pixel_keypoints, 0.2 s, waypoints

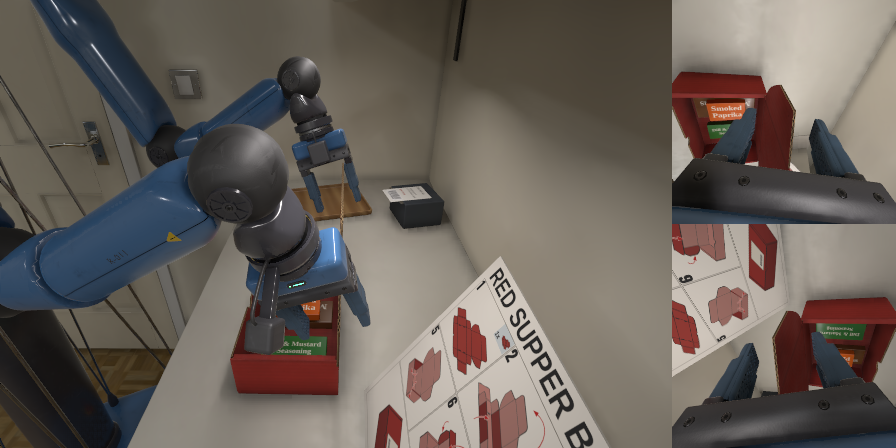R -5 111 435, 31 67 67, -95 26 18, 64. L 3 -46 699, 30 92 26, 95 -26 -18, 64. Base. Camera 518, -1 -86 -51

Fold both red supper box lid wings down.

R455544503 L481369501522452500480471500 B500500500
